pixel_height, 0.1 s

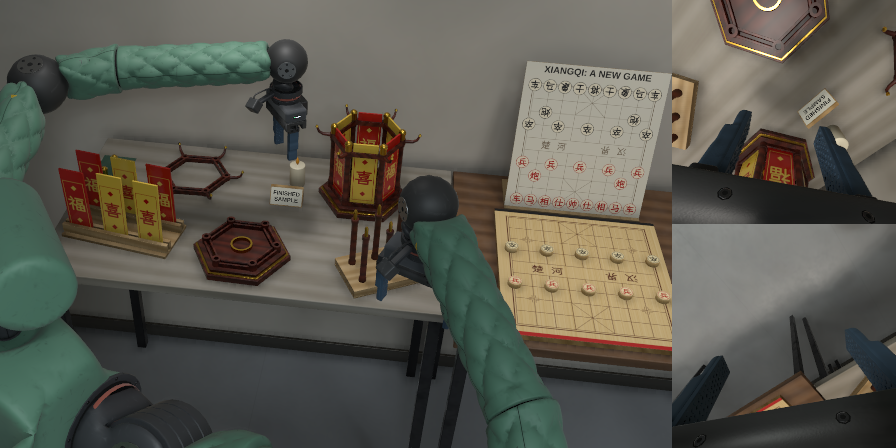R 171 959 984, 0 100 0, -86 1 51, 110. L -66 1032 1548, 0 100 -1, -45 1 89, 60. Base. Camera 1256, 3 63 78, 100 -4 0

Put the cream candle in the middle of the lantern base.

R414305298500500500500 L287142217501519499500 B500500500
